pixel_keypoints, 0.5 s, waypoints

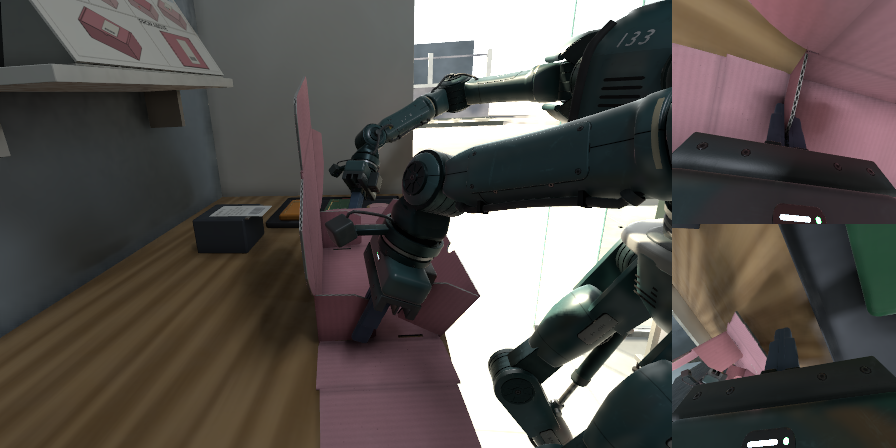R 36 -10 864, -22 93 -31, 35 37 86, 0. L 33 132 487, -36 84 42, -4 -46 89, 2. Base. Camera 303, -5 -95 -32

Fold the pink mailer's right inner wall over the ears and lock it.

R526425489513493486517499493 L553531537522651503523662509 B500500500
